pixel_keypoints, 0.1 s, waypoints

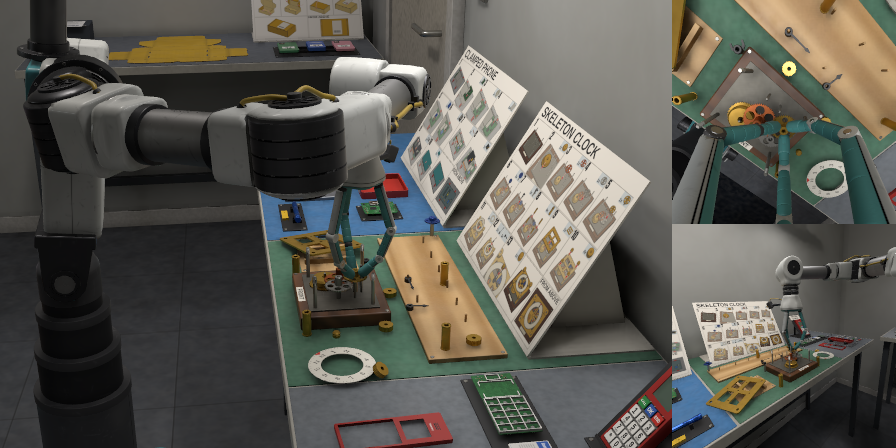R 29 70 1413, -1 93 38, 32 36 -88, 8, tips 0 -11 199, 10 5 199, -8 5 199. Camera 683, -1 -92 -38

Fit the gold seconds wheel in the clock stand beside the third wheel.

R518465503516569499520577505t500502498i497497498m502498499
